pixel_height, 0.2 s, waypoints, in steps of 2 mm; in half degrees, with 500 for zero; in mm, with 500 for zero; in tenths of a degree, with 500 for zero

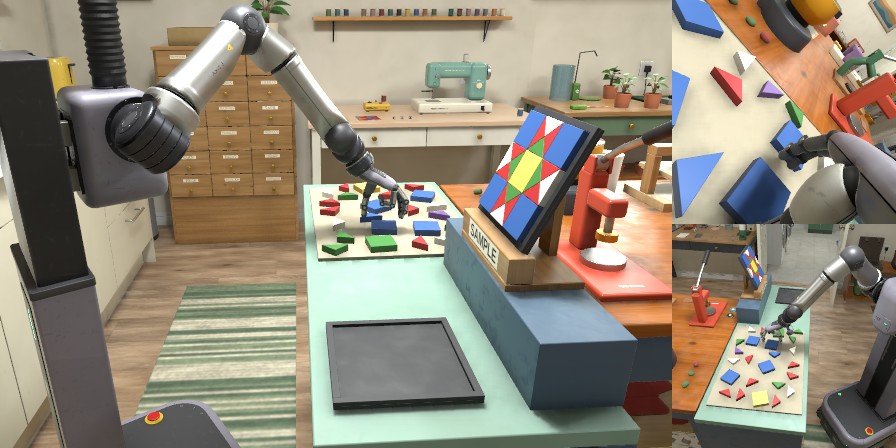R 105 419 1165, 0 100 0, 100 0 -4, 70, tips 13 -2 105, 20 81 106, 5 81 105, -8 33 56. Base. Camera 1269, 0 36 93, 100 0 0

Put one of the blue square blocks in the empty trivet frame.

R382213424500500500499t500500500i500500500r500500500 B500500500
